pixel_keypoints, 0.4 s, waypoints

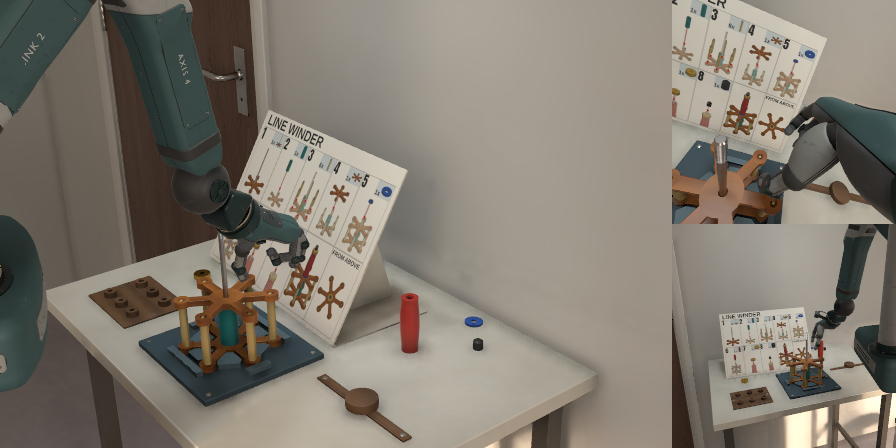R -98 67 1422, -10 72 68, 92 -19 35, 43, tips 15 5 122, 15 84 119, 6 44 74. Camera 1538, -3 -92 -40

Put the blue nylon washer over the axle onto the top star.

R525486492507563507537557495t500512484i501491488m500500499
